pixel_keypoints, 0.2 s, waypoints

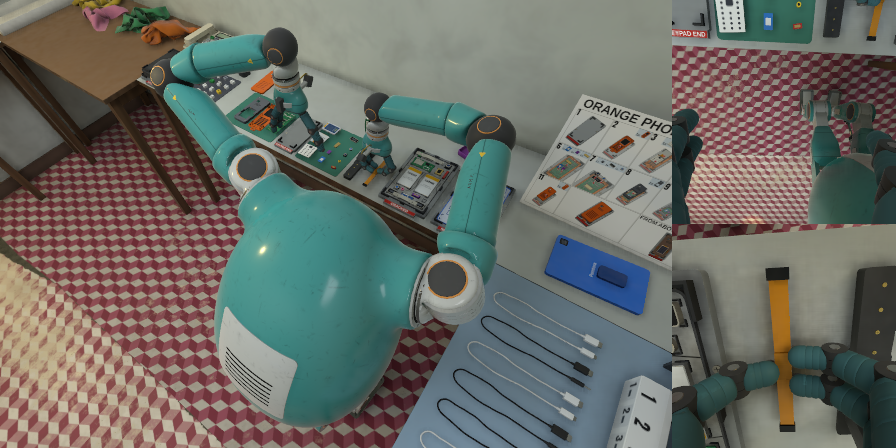R 124 -161 1099, 7 57 82, -80 -46 39, 6, tips 0 -12 130, 12 11 131, -12 11 131. L -99 -229 928, 6 56 82, 80 46 -38, 126, tips 0 75 145, 12 -74 147, -12 -74 147. Base. Camera 827, -6 -56 -82

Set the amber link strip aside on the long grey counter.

R540377502542423504537420501t500505496i500496498m500496498 L453307500 B500500500
